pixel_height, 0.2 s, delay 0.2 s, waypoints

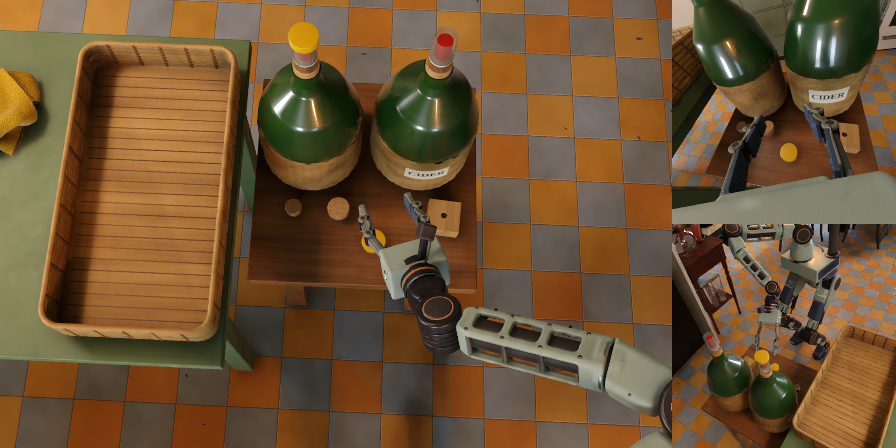R 87 1276 418, -22 57 79, 96 0 27, 68. Camera 1432, 0 96 30, 100 0 0

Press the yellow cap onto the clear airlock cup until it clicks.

R376234078501497500500
